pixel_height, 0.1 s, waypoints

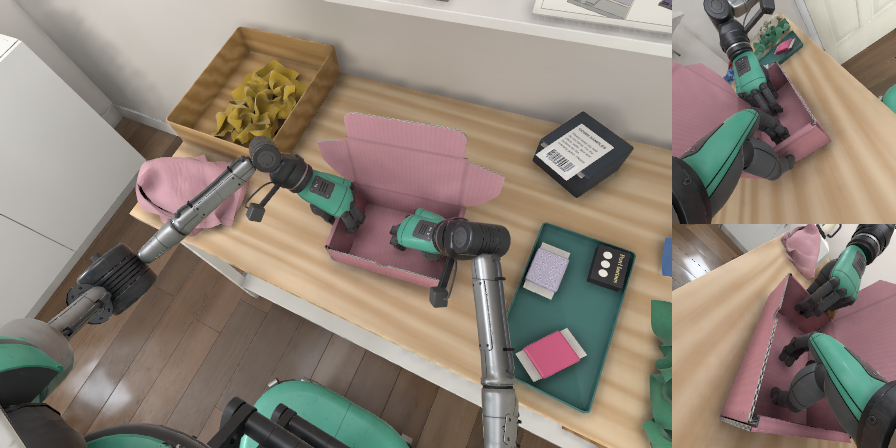R 17 758 313, 5 99 14, -85 -3 52, 43, tips 14 19 123, 23 78 125, 6 75 125, -10 41 63, -22 40 57. L -131 726 369, 5 100 0, -93 5 36, 17, tips 15 -32 124, 23 -64 125, 6 -64 125, -10 -43 56, -22 -42 51. Base. Camera 776, -17 88 45, 98 19 0

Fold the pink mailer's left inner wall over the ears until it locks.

R418253003499500500498t501501501i500497500m500500500r500500501l501500501 L341223047510499527505t500501500i499496500m500498500r500500500l500500500 B500500500
